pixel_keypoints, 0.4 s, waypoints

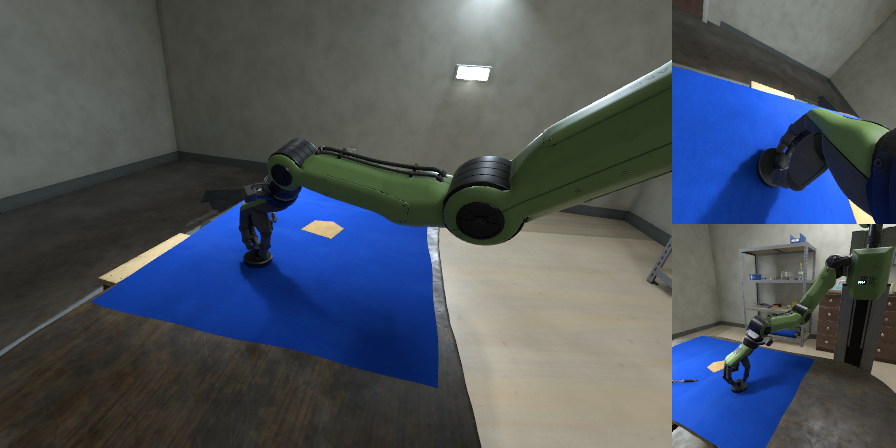R -162 46 645, -7 91 42, -67 -36 65, 24, tips 15 27 124, 24 66 125, 6 66 125, -10 40 66. Camera 939, 7 -91 -42

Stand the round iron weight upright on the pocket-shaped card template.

R419449499426536504417527495t499506500i500496500m500497500r500500499
